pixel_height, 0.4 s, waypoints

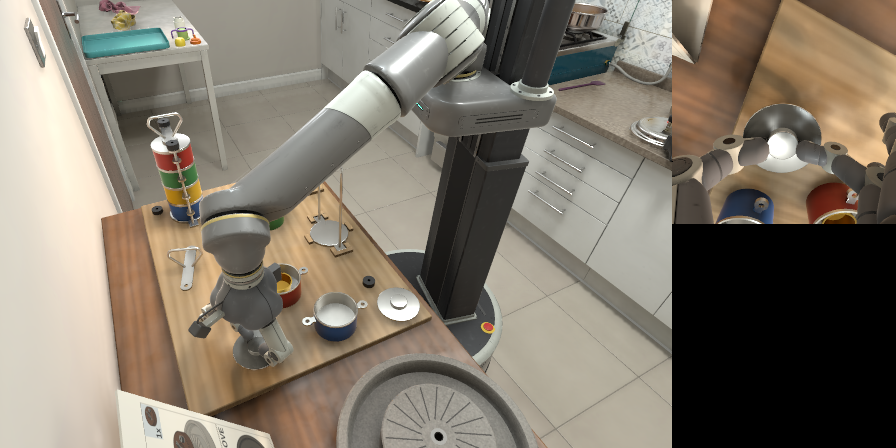R -131 641 433, -1 100 0, -74 0 67, 25, tips 0 -27 158, 30 106 170, 0 22 160, -30 108 170. Base. Camera 701, 1 64 77, 100 -1 0

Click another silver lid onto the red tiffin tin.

R255338073500500500485t500503498i500492505m500495498r500490505 B500500500
